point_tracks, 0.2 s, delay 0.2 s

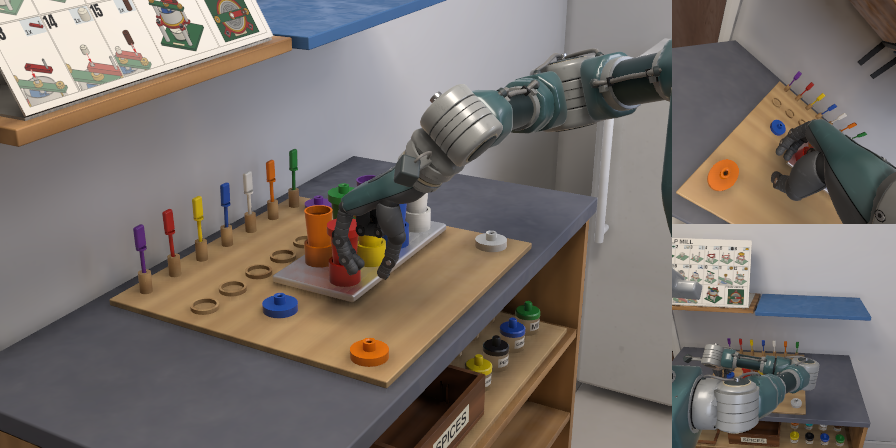R 41 51 1209, -1 92 40, -87 -20 44, 23, tips 15 28 124, 24 66 125, 7 66 125, -10 41 65, -21 39 59. Base. Camera 613, -2 -92 -38
0: (370.4, 173.8, 1.161)
1: (383.8, 268.0, 1.200)
2: (353.0, 260.3, 1.219)
3: (0.015, 0.028, 0.124)
4: (0.024, 0.066, 0.125)
5: (0.007, 0.066, 0.125)
6: (-0.010, 0.041, 0.065)
7: (-0.021, 0.039, 0.059)
base: (0.000, 0.000, 0.000)

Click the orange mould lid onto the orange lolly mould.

0: (371.0, 232.3, 1.121)
1: (384.4, 327.3, 1.160)
2: (351.9, 318.9, 1.178)
3: (0.015, 0.027, 0.124)
6: (-0.010, 0.040, 0.066)
